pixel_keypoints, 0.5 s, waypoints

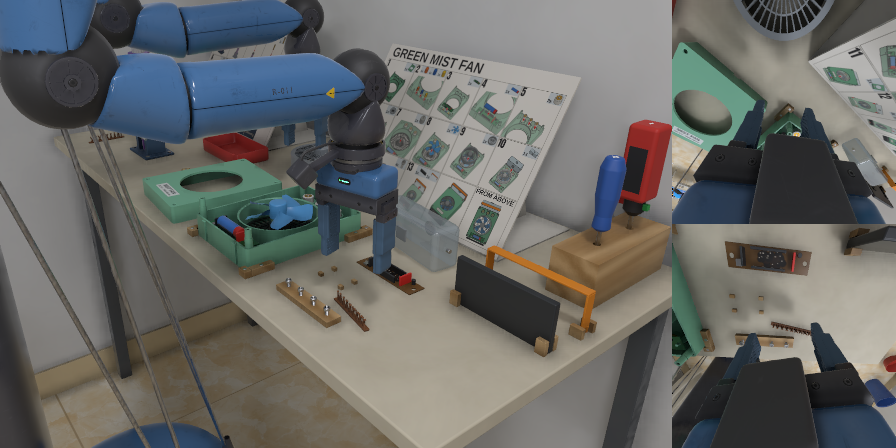R 26 37 802, 0 91 42, 79 25 -55, 74. L -59 -161 1159, 0 91 42, 93 16 -34, 54. Base. Camera 451, 0 -91 -42

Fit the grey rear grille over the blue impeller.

R519412500 L478266574488361560469349583 B500500500
